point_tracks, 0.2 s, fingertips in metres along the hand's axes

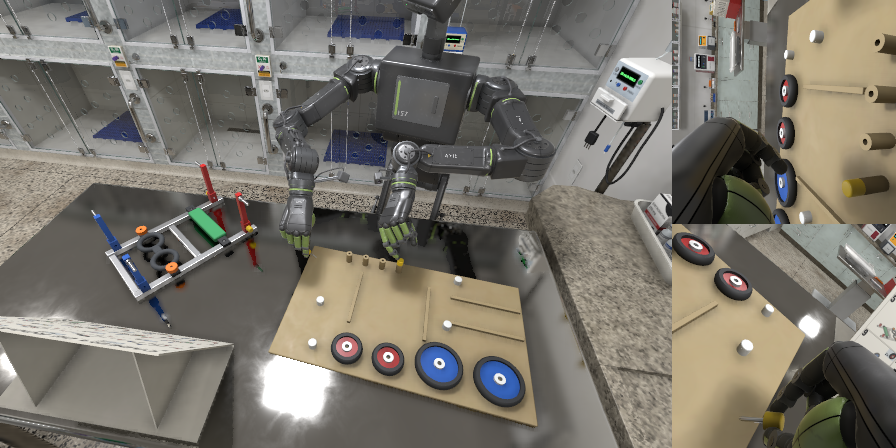R -77 65 871, 0 81 59, -12 59 -80, 3, tips 15 33 124, 19 57 126, 7 45 63, -10 43 56, -22 42 51. L 168 58 834, 42 89 19, 73 -45 52, 32, tips 15 -14 124, 15 -79 125, 7 -43 74, -10 -40 66, -22 -39 60. Base. Camera 725, 1 -73 -69
0: (301.9, 209.5, 0.801)
1: (305.4, 245.8, 0.881)
2: (303.7, 251.6, 0.862)
3 thumb: (0.015, 0.033, 0.124)
4 index: (0.019, 0.057, 0.126)
5 middle: (0.007, 0.045, 0.063)
6 ring: (-0.010, 0.043, 0.056)
7 little: (-0.022, 0.042, 0.051)
10: (384.8, 202.6, 0.812)
11: (410.4, 241.8, 0.848)
12: (397.2, 252.1, 0.821)
13 thumb: (0.015, -0.014, 0.124)
14 index: (0.015, -0.079, 0.125)
15 middle: (0.007, -0.043, 0.074)
16 ring: (-0.010, -0.040, 0.066)
17 little: (-0.022, -0.039, 0.060)
base: (0.000, 0.000, 0.000)

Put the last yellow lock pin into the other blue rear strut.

0: (302.1, 209.6, 0.801)
1: (305.4, 246.2, 0.880)
2: (303.9, 251.3, 0.863)
3 thumb: (0.019, 0.051, 0.118)
4 index: (0.020, 0.037, 0.117)
10: (381.0, 204.1, 0.835)
11: (408.4, 242.2, 0.863)
12: (394.9, 252.2, 0.838)
13 thumb: (0.014, -0.015, 0.124)
15 middle: (0.007, -0.044, 0.074)
17 little: (-0.021, -0.039, 0.059)
